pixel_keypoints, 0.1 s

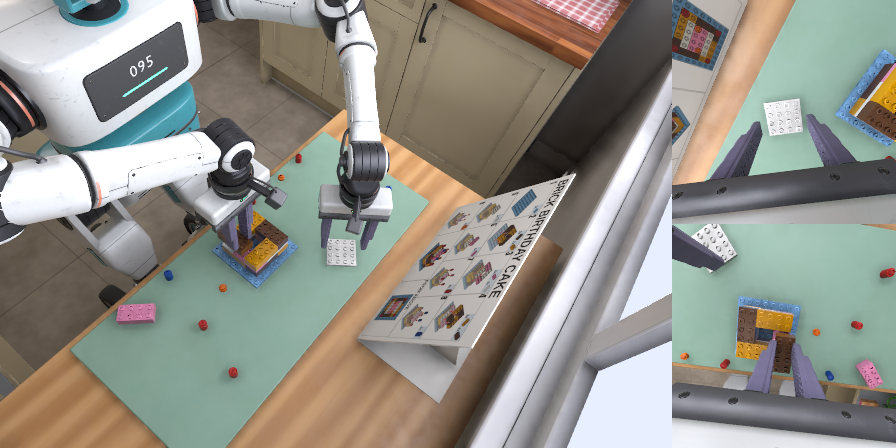R -185 25 862, -12 53 84, -61 63 -48, 24. L 17 37 941, -12 53 84, -99 -5 -11, 72. Base. Camera 866, 12 -53 -84

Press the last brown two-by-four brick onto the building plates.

R399462508408511500400521514 L516477500485523500529526499 B500500500
